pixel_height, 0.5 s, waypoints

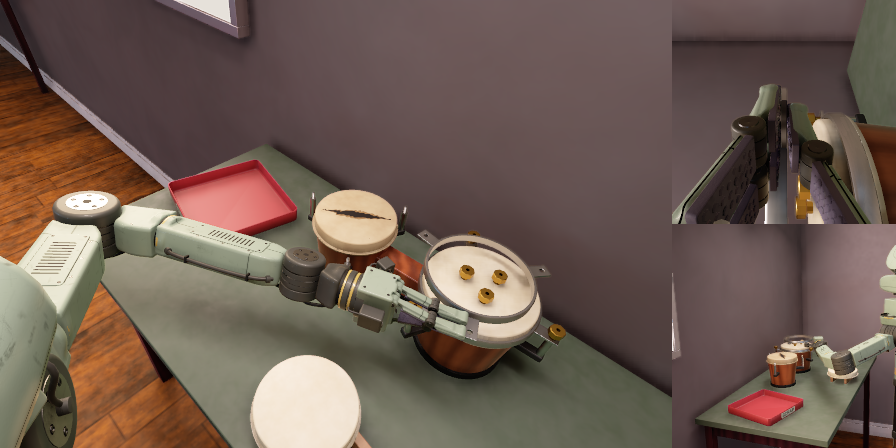R 207 496 329, 93 0 -36, 0 100 0, 4. Base. Camera 697, 4 68 74, 100 -7 0

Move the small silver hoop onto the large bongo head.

R461336174501497500496 B500500500
